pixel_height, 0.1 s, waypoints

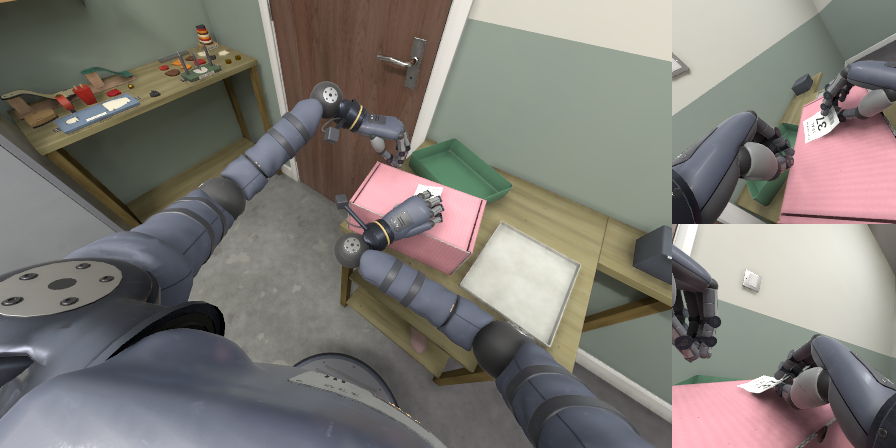R 210 438 379, 62 44 65, 61 -79 -5, 1, tips 12 40 123, 21 55 125, 3 57 126, -13 57 122, -28 59 109. L 152 408 483, 41 91 -7, -90 42 14, 0, tips 15 -43 124, 21 -54 126, 4 -50 126, -13 -51 122, -28 -53 110. Base. Camera 584, 0 82 58, 100 0 0

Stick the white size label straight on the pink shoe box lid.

R424194159500499500501t500500501i500500499m500500500r500501500l500499500 L395161175t500497499i500502500m500501500r500499500l500500500 B500500500
